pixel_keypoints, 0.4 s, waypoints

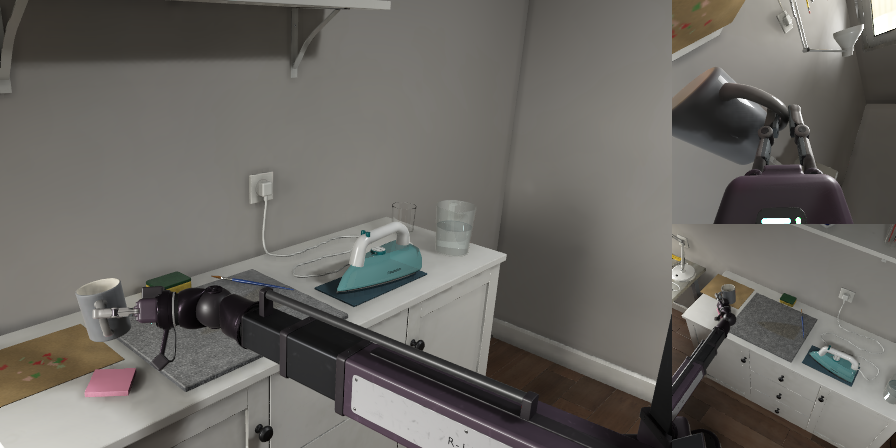R -409 157 1058, -99 4 -15, 14 -17 -98, 10. Camera 660, 3 -95 -32

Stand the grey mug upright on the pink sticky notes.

R338627489265634470264631479
